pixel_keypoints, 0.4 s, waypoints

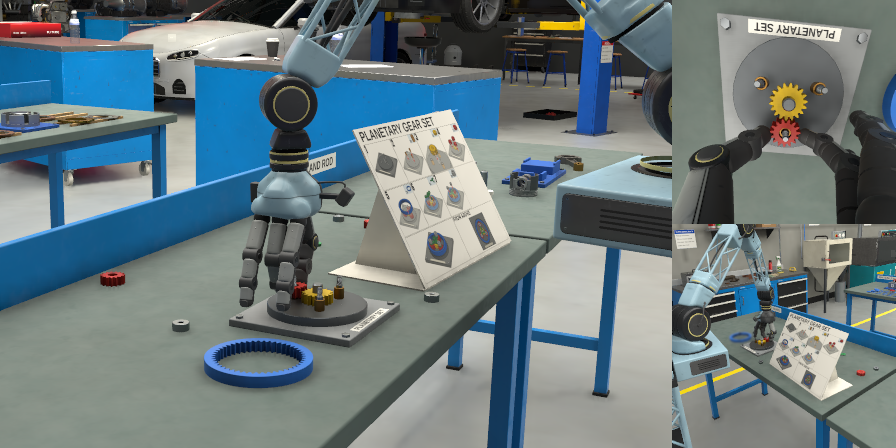R -69 87 1562, 1 98 21, -38 20 -90, 34, tips 0 -29 175, 30 95 177, 0 29 178, -30 95 177. Camera 1351, 3 -97 -22

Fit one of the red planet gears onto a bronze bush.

R453476501461581499449593503t500501500i500500500m500498499r500500500
